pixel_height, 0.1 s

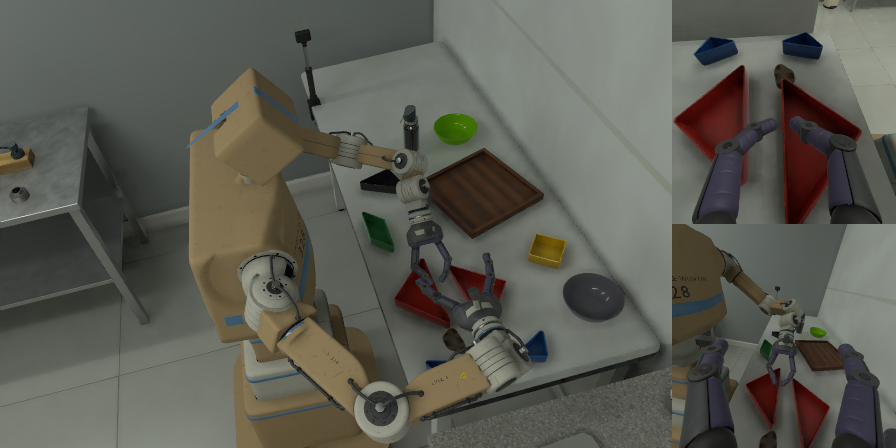R 136 985 758, -26 7 96, 95 -13 27, 126, tips 0 -74 146, 0 74 147. L 117 1218 919, 16 64 -75, -98 0 -21, 13, tips 0 15 146, 0 -15 146. Base. Camera 1290, -8 73 68, 99 11 0

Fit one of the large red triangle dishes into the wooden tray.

R454270305500500500500 L434280059500500500501t500500500i500500500
